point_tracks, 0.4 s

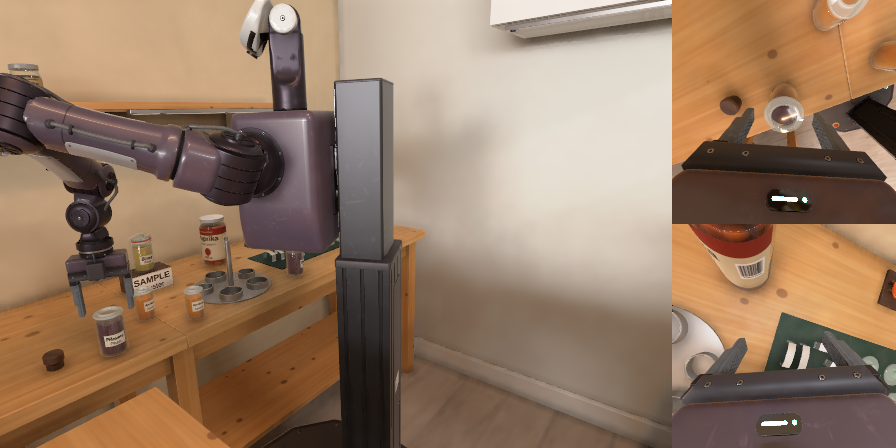R -283 41 1462, -23 82 53, 31 -45 83, 110. L -504 181 909, 4 97 24, 93 -12 34, 84. Base. Camera 494, -3 -97 -25
0: (259.6, 206.3, 1.398)
1: (246.0, 243.7, 1.408)
2: (263.4, 226.2, 1.516)
10: (96.1, 253.5, 0.879)
11: (131.9, 301.0, 0.926)
12: (78.7, 309.9, 0.891)
base: (0.000, 0.000, 0.000)

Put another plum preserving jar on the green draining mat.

0: (259.6, 206.3, 1.398)
1: (246.0, 243.7, 1.408)
2: (263.4, 226.1, 1.516)
10: (97.8, 263.0, 0.884)
11: (133.3, 309.7, 0.931)
12: (80.5, 318.9, 0.896)
